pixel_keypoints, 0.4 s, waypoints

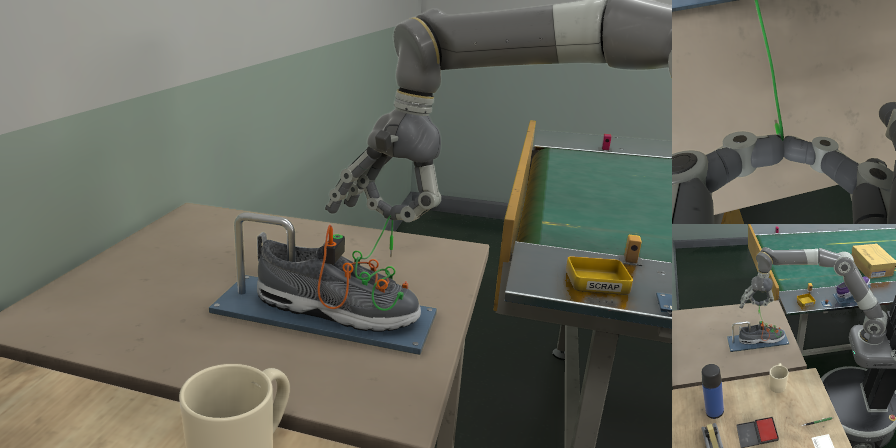R 91 -14 1019, -16 93 32, -83 -31 46, 0, tips 0 -11 158, 30 95 176, 0 7 161, -30 95 176. Camera 452, 1 -93 -37

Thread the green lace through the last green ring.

R544428474539534482529529482t500506497i500500500m500488493r500500500
